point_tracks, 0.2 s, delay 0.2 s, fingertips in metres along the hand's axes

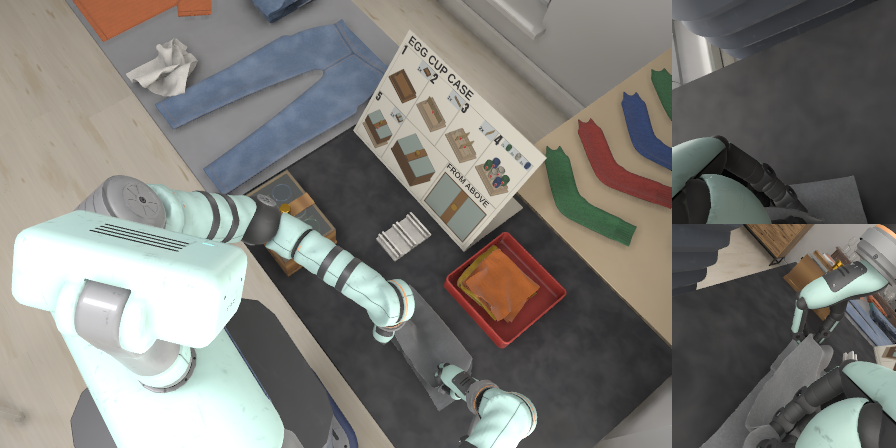R 220 325 1155, -4 39 92, -57 -77 29, 0, tips 16 36 103, 17 49 105, 3 47 104. L 114 197 1217, 30 -17 94, 23 -94 -25, 0, tips 13 -37 103, 18 -46 104, 3 -46 105. Base. Camera 1228, 0 -43 -90
0: (458.7, 376.0, 1.044)
1: (447.5, 388.5, 1.152)
2: (441.2, 380.1, 1.158)
3 thumb: (0.016, 0.036, 0.103)
4 index: (0.017, 0.049, 0.105)
5 middle: (0.003, 0.047, 0.104)
10: (375.7, 336.4, 1.105)
11: (389.9, 311.7, 1.215)
12: (387.5, 320.2, 1.220)
13 thumb: (0.013, -0.037, 0.103)
14 index: (0.018, -0.046, 0.104)
15 middle: (0.003, -0.046, 0.105)
base: (0.000, 0.000, 0.000)

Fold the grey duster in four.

0: (460.6, 361.7, 1.026)
1: (448.9, 380.1, 1.129)
2: (442.2, 371.9, 1.136)
3 thumb: (0.015, 0.049, 0.098)
4 index: (0.017, 0.038, 0.101)
5 middle: (0.003, 0.043, 0.102)
10: (380.3, 324.5, 1.080)
11: (391.9, 302.4, 1.193)
12: (389.3, 311.2, 1.197)
13 thumb: (0.015, -0.050, 0.097)
14 index: (0.017, -0.037, 0.101)
15 middle: (0.004, -0.042, 0.102)
